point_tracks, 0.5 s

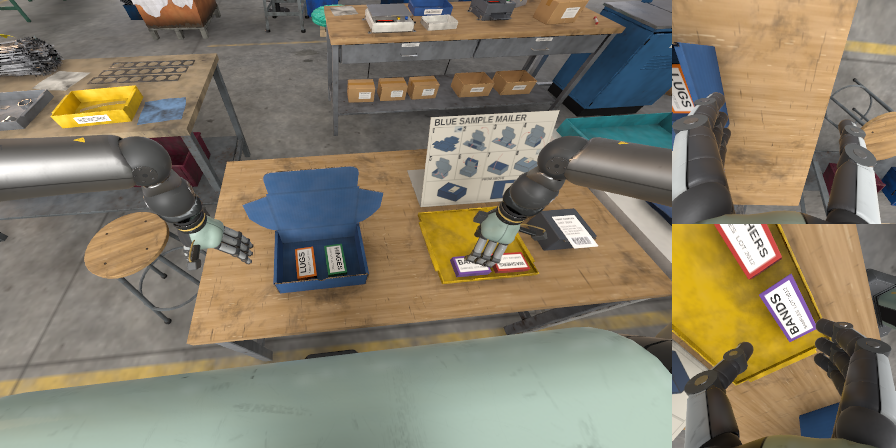R 399 62 684, 0 56 83, -35 78 -52, 73, tips 0 -46 145, 23 44 147, 0 44 146, -23 44 146. L -304 79 635, -2 56 83, -99 7 -7, 126, tips 0 76 145, 23 -73 146, 0 -74 146, -23 -74 146. Base. Head -6 56. Camera 1489, 0 -56 -83
0: (501.1, 220.9, 0.584)
1: (477.9, 232.1, 0.708)
2: (476.4, 259.3, 0.659)
3: (0.000, -0.046, 0.145)
4: (0.023, 0.044, 0.147)
5: (0.000, 0.044, 0.146)
6: (-0.023, 0.044, 0.146)
10: (197.7, 228.6, 0.536)
11: (189.5, 255.8, 0.630)
12: (247.1, 251.1, 0.640)
13: (0.000, 0.076, 0.145)
14: (0.023, -0.073, 0.146)
15: (0.000, -0.074, 0.146)
16: (-0.023, -0.074, 0.146)
base: (0.000, 0.000, 0.000)
head: (-0.105, 0.976)

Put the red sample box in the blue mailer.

0: (551.4, 228.5, 0.596)
1: (513.1, 237.5, 0.721)
2: (529.2, 266.5, 0.669)
4: (0.023, 0.045, 0.147)
5: (0.000, 0.045, 0.146)
6: (-0.023, 0.045, 0.146)
10: (197.9, 228.5, 0.536)
11: (189.7, 255.7, 0.630)
12: (247.2, 251.1, 0.640)
14: (0.023, -0.074, 0.146)
15: (0.000, -0.074, 0.147)
head: (-0.103, 0.976)
